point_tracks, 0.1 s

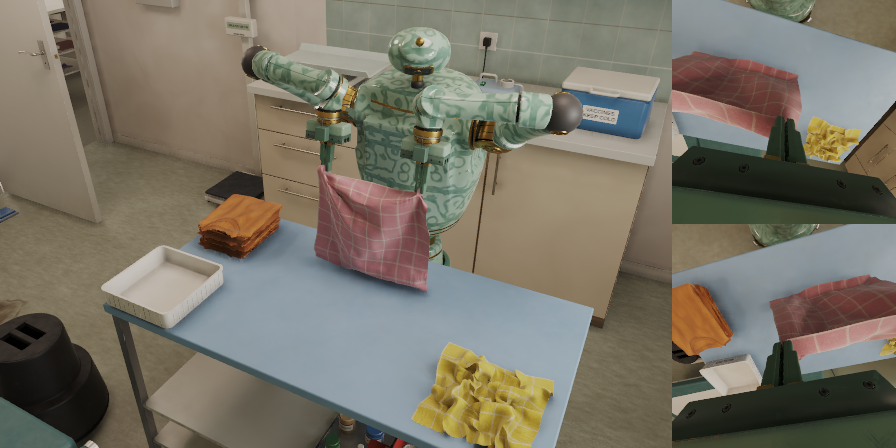R -25 -155 1571, -6 92 38, 88 23 -42, 2. L 210 -90 1457, -7 92 39, 88 24 -41, 2. Base. Camera 1001, -2 -85 -52
0: (327.9, 120.8, 1.524)
1: (321.9, 164.4, 1.575)
2: (329.2, 166.0, 1.566)
10: (425.8, 139.8, 1.410)
11: (423.8, 187.8, 1.452)
12: (415.4, 185.9, 1.461)
base: (0.000, 0.000, 0.000)

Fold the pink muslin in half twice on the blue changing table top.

0: (324.8, 129.8, 1.521)
1: (318.7, 173.1, 1.572)
2: (326.2, 174.8, 1.562)
10: (422.8, 149.6, 1.407)
11: (420.9, 197.5, 1.449)
12: (412.2, 195.4, 1.458)
